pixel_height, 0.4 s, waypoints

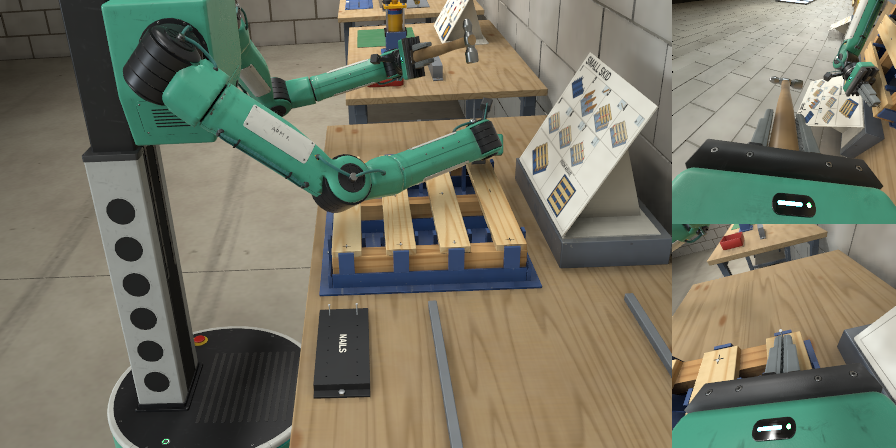R 308 651 1676, 10 45 89, 99 -1 -11, 2. L 218 460 1914, 37 -33 -86, 12 94 -31, 32. Base. Camera 749, -3 45 89, 100 6 0

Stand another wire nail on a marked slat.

R474147102496500500503 L427051290497500499468 B500500500
